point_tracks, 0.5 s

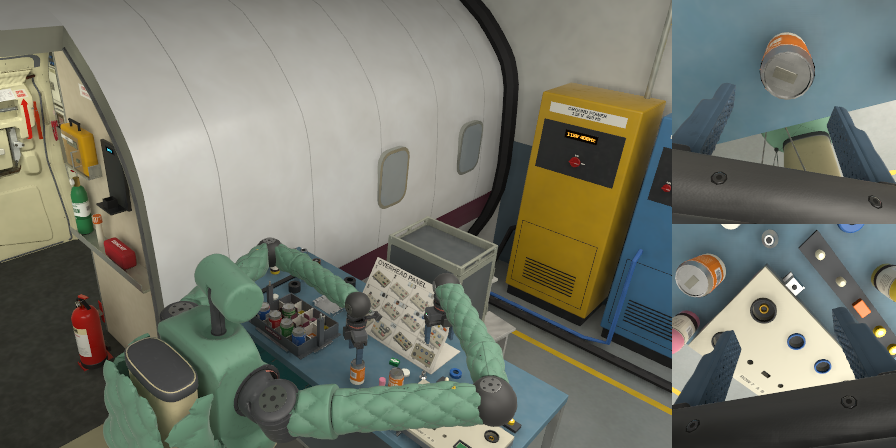R 350 386 1909, -3 89 46, 96 -9 25, 76. L 68 457 1989, -3 89 46, 26 45 -85, 76. Base. Camera 1447, 3 -89 -46
0: (442.2, 307.8, 1.853)
1: (424.9, 338.7, 1.897)
2: (450.9, 334.6, 1.920)
10: (355.7, 324.7, 1.933)
11: (358.2, 361.0, 1.948)
12: (350.4, 343.3, 2.030)
base: (0.000, 0.000, 0.000)

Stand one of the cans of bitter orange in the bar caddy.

0: (442.2, 307.8, 1.853)
1: (424.9, 338.7, 1.897)
2: (450.9, 334.7, 1.920)
10: (358.5, 332.5, 1.952)
11: (360.7, 368.4, 1.966)
12: (352.9, 350.7, 2.048)
